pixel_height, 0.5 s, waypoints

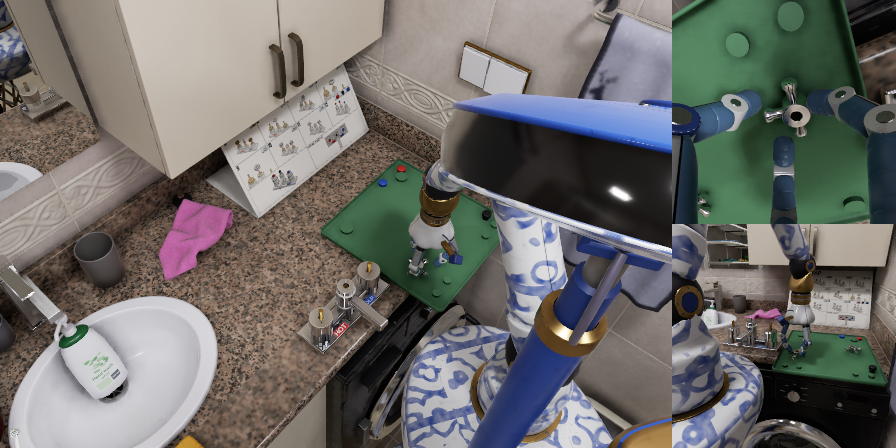R 206 1027 746, 0 100 0, -100 0 9, 39, tips 0 -27 147, 24 14 147, -24 14 147. Base. Camera 1071, 1 77 64, 100 -1 0

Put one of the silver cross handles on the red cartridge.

R423265023500500500487t500508500i495497500m507496500
